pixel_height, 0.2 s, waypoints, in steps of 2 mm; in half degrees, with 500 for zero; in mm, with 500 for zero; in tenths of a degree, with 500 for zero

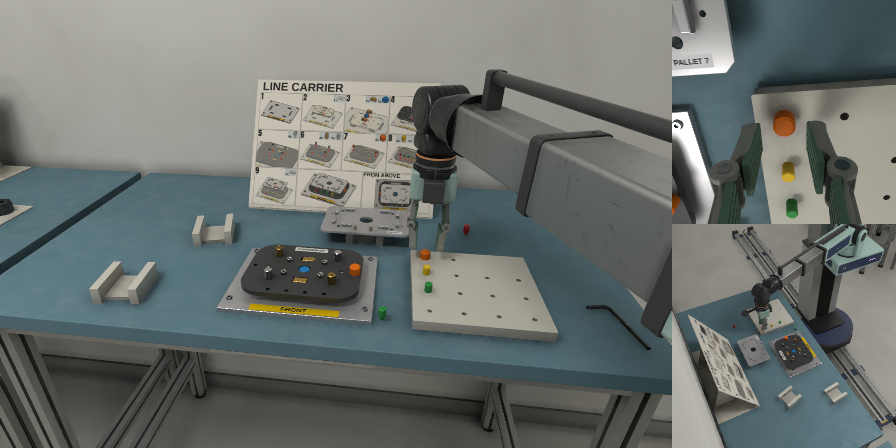R 159 373 657, 0 100 0, 99 0 -17, 33. Base. Camera 1279, 0 46 89, 100 0 0

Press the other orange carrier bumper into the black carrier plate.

R425247444500500500500 B500500500
